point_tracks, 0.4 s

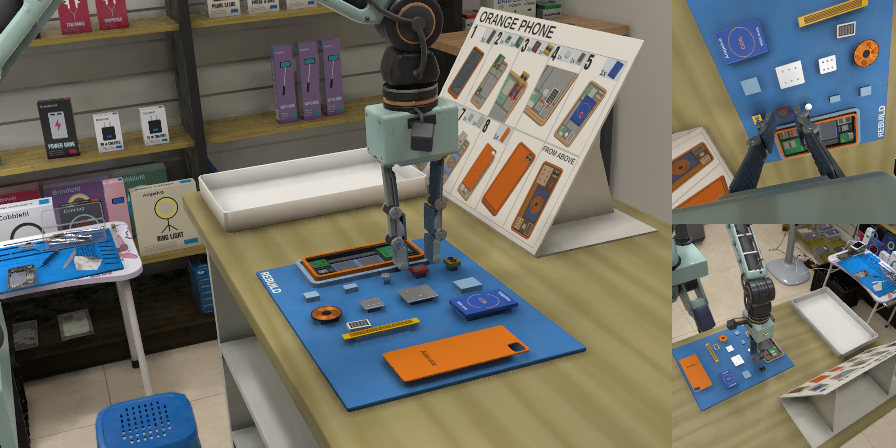R 99 30 1068, 7 93 37, -94 18 -28, 30. Camera 467, -7 -93 -36
0: (411.7, 154.7, 1.024)
1: (433.5, 243.2, 1.075)
2: (396.7, 251.0, 1.061)

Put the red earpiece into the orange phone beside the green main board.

0: (412.4, 160.1, 1.028)
1: (434.1, 248.4, 1.079)
2: (397.4, 256.0, 1.065)
